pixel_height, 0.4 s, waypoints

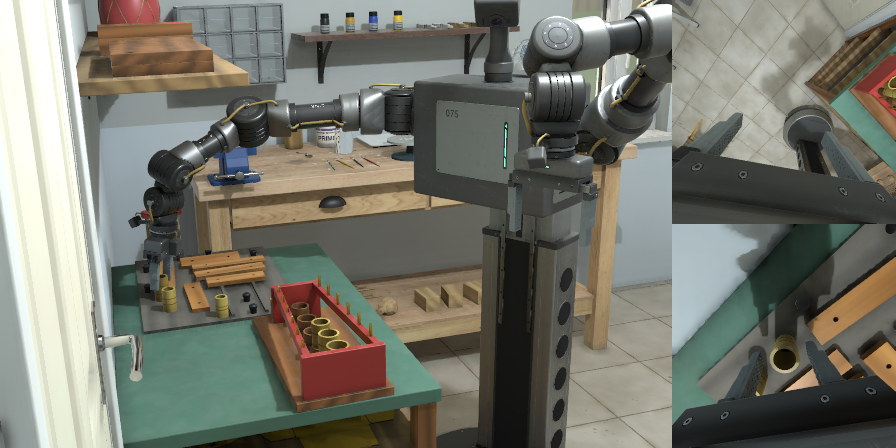R -451 681 1795, -14 99 3, 22 0 97, 59. L 322 376 1163, 0 100 0, -72 0 70, 110. Base. Camera 740, -1 29 96, 100 3 0

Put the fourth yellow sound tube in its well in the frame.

R160280057500500500468 L548229364 B500500500
